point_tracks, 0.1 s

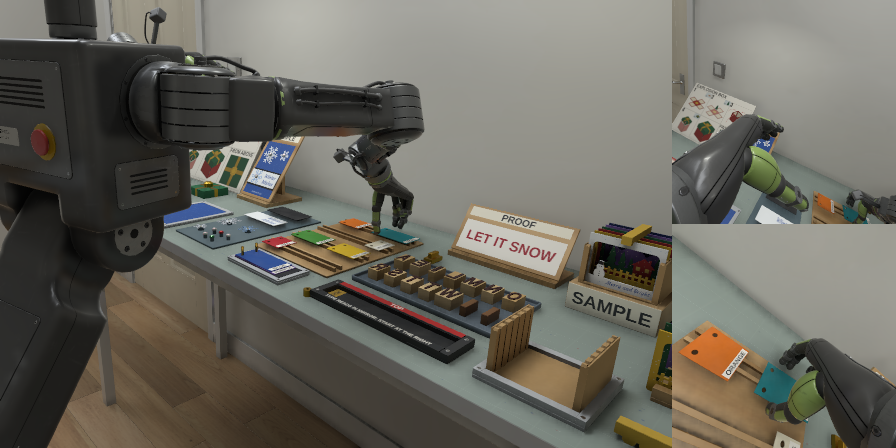R 127 4 1274, -2 95 30, 72 -19 67, 61, tips 15 8 125, 24 85 126, 7 85 126, -10 40 66, -21 39 59. L -263 -330 1220, 84 49 24, -7 53 -84, 96, tips 15 12 123, 21 -106 124, 4 -106 125, -13 -107 122, -28 -104 102. Base. Camera 1229, 4 -95 -30
0: (389.7, 176.4, 1.238)
1: (376.0, 227.9, 1.247)
2: (397.6, 221.4, 1.301)
3: (0.015, 0.008, 0.125)
4: (0.024, 0.085, 0.126)
5: (0.007, 0.085, 0.126)
6: (-0.010, 0.040, 0.066)
7: (-0.021, 0.039, 0.059)
10: (175.8, 52.6, 1.191)
11: (215.9, 89.8, 1.171)
12: (228.6, 74.6, 1.268)
13: (0.015, 0.012, 0.123)
14: (0.021, -0.106, 0.124)
15: (0.004, -0.106, 0.125)
16: (-0.013, -0.107, 0.122)
17: (-0.028, -0.104, 0.102)
base: (0.000, 0.000, 0.000)

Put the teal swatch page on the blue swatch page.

0: (389.9, 178.6, 1.240)
1: (376.1, 230.0, 1.249)
2: (397.7, 223.4, 1.303)
5: (0.006, 0.084, 0.126)
6: (-0.010, 0.040, 0.065)
10: (175.9, 52.6, 1.191)
11: (216.0, 89.8, 1.171)
12: (228.6, 74.7, 1.269)
